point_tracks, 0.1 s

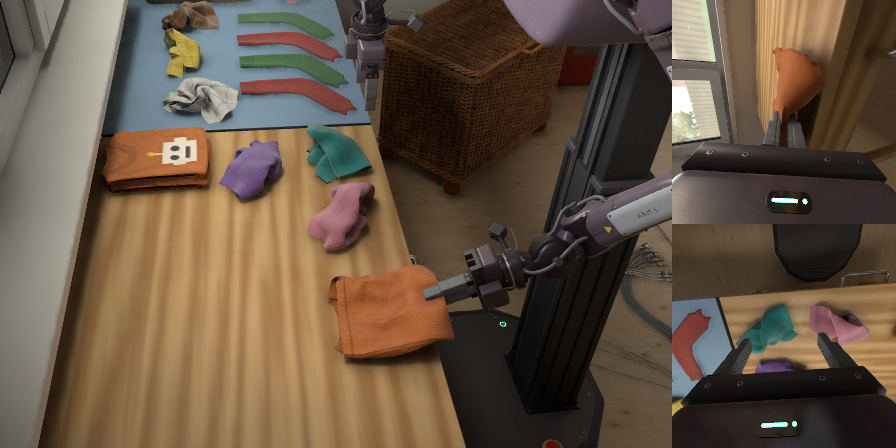R 58 -264 1479, -3 76 65, 13 65 -75, 96. L 161 123 1255, -93 34 12, 33 69 65, 9. Base. Camera 1717, 3 -76 -65
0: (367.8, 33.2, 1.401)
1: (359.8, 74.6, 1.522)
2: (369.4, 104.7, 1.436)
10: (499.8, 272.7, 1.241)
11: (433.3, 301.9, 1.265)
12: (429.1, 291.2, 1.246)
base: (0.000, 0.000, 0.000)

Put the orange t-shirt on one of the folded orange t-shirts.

0: (367.7, 33.1, 1.401)
1: (359.7, 74.5, 1.522)
2: (369.3, 104.7, 1.436)
10: (494.7, 261.2, 1.222)
11: (429.4, 293.7, 1.251)
12: (424.5, 285.0, 1.235)
